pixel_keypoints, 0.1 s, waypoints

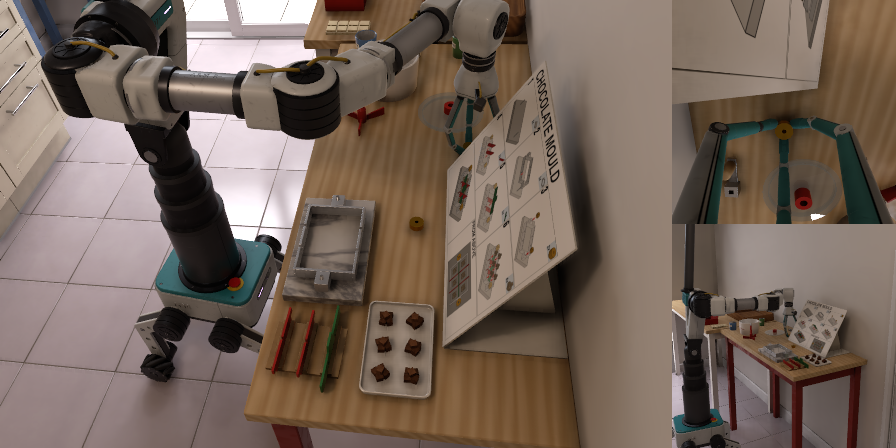R 284 -163 1251, 9 67 74, -82 -37 44, 22, tips 0 -17 199, 14 8 199, -16 9 199. Base. Camera 847, -8 -67 -74

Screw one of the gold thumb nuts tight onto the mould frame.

R632303488633377491621371486t500508498i488494496m511494496 B500500500
